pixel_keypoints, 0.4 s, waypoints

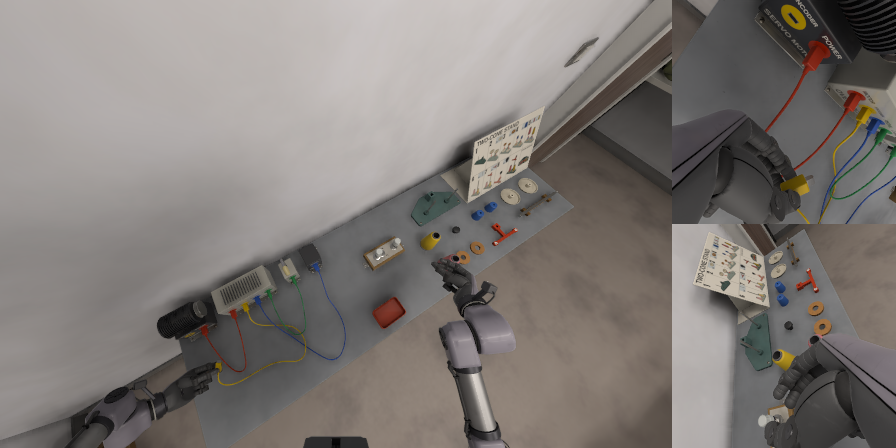R 307 120 664, -53 -48 70, 80 -3 60, 22, tips 15 28 124, 22 66 125, 5 65 125, -11 40 66, -27 38 59. L -381 462 712, 94 -27 20, 17 -14 -98, 6, tips 15 -35 124, 21 -57 124, 5 -56 125, -12 -43 56, -28 -40 50. Base. Head 0 65. Camera 938, 0 -42 -91

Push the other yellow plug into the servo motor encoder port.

R641599500599559504604557496t500499500i500500500m500500500r500500500l500500499 L323751489361704532363703516t503476490i499513494m500512494r500501500l500501501 B500500500 E500500
